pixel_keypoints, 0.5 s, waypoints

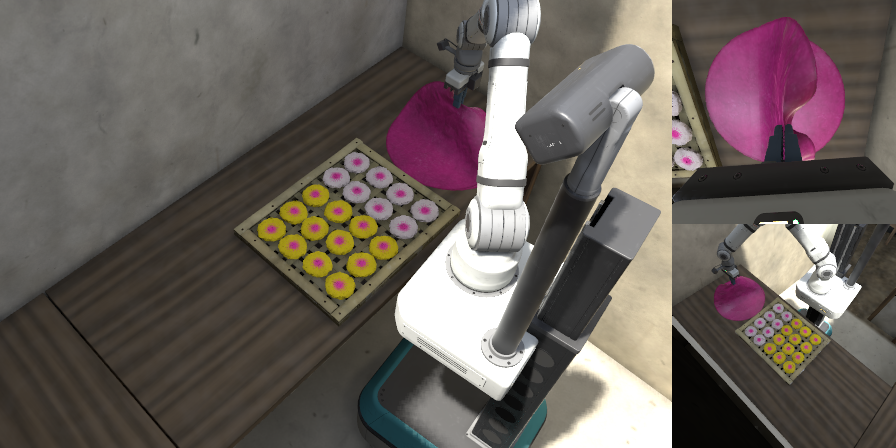R 342 -340 1765, -1 60 80, 69 -58 44, 2. Base. Camera 1360, 1 -60 -80

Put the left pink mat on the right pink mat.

R640278555631328553634324551 B500500500
